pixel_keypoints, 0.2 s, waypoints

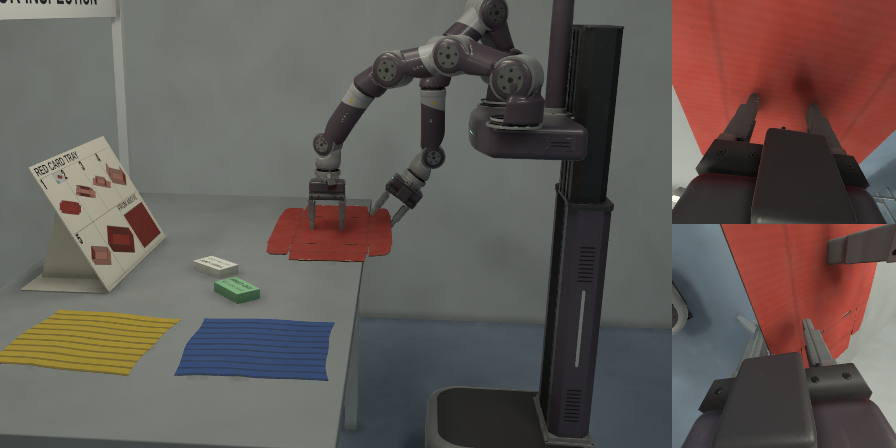R 130 -18 2231, -60 76 24, -80 -60 -10, 51. L -25 1 2168, -1 96 26, 100 3 -5, 70. Base. Camera 580, 1 -97 -26

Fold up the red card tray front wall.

R567431498549490498531470498 L492439500509504500474502501 B500500500
